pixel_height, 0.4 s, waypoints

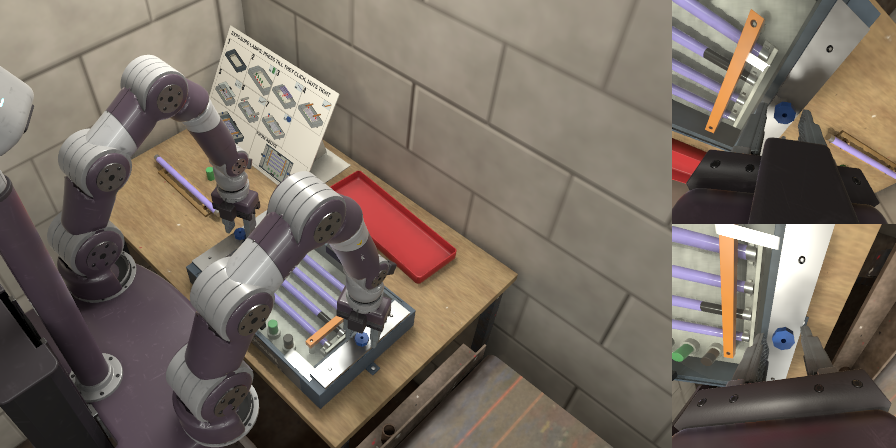R 46 1154 714, 0 100 0, 92 0 -39, 44. L -230 1154 998, -1 100 0, -92 0 40, 44. Base. Camera 1241, -1 75 66, 100 1 0

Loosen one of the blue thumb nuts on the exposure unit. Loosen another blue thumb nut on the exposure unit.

R361336077499499500473 L240231077500498499473 B501500500
